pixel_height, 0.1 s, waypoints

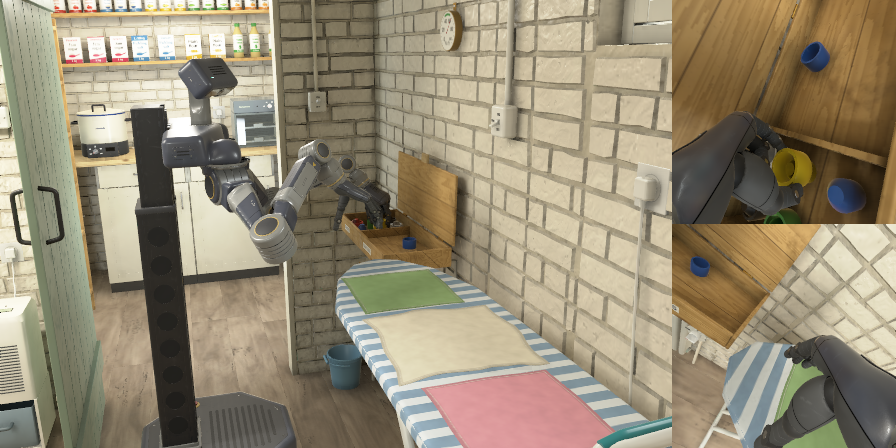R 42 473 1718, 0 100 0, 97 0 23, 96, tips 15 -12 123, 21 106 124, 4 106 125, -13 107 122, -28 104 102. L 139 604 2231, 8 99 15, -90 0 45, 26, tips 15 -18 124, 15 -74 125, 7 -45 63, -10 -43 56, -22 -42 51. Base. Camera 651, -1 26 96, 100 3 0

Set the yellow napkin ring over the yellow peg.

R356224177500500500500 L379222040501499500485t501489498i501511498r500500500l501501501 B501501500
